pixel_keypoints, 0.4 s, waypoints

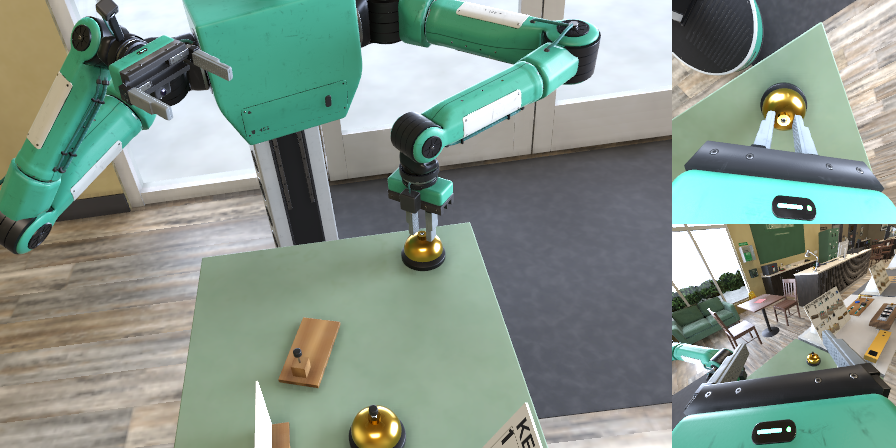R -203 -193 949, 80 44 -42, -61 58 -55, 110. L 164 13 1245, 12 77 63, 80 30 -52, 27. Camera 878, -12 -77 -63

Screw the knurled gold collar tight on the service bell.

R304258500 L582432500596505510572512490
